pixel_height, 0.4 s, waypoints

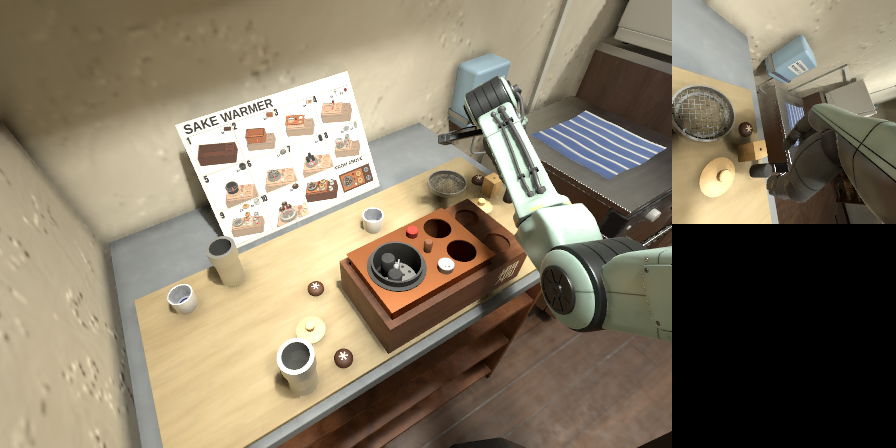R 358 541 675, 39 91 -12, 35 -2 94, 31, tips 20 22 149, 20 91 150, 8 52 89, -13 49 80. Base. Camera 651, -5 72 69, 100 7 0

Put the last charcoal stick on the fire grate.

R509176083500500500493t500505500i499495500m500500499r500500500 B500500500
